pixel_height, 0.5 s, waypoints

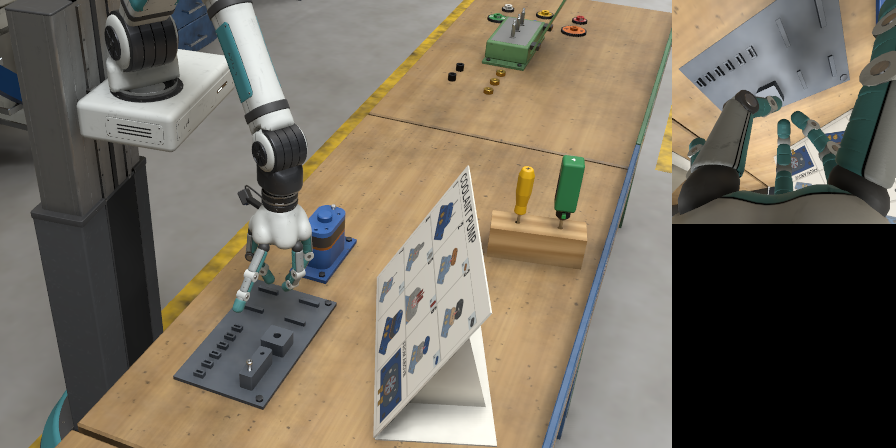R -73 893 1195, -1 100 -2, 97 0 -23, 19, tips 0 -18 146, 112 -36 129, 10 14 147, -11 14 147, -112 -37 130. Base. Camera 1020, 1 55 84, 100 -3 0

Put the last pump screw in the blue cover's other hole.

R251340091501500500499t500501500i500500500m500500500r500501500l500500500
